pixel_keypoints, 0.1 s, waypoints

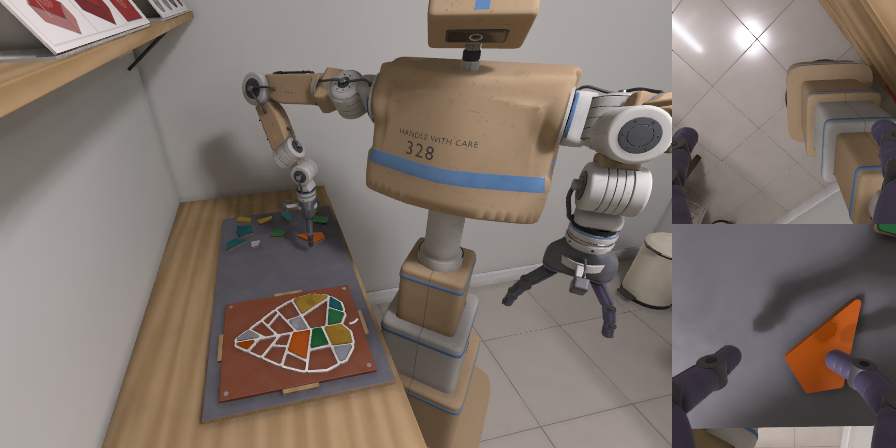R -89 39 1219, 3 83 56, -15 -55 82, 63, tips 0 -40 146, 0 39 146. L 369 150 606, 3 84 55, -87 -25 42, 126, tips 0 75 146, 0 -74 147. Base. Camera 753, -3 -84 -55

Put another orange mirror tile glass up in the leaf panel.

R473463526477517528475500520t500500500i500500500 L742550499671612499769657499 B500500500
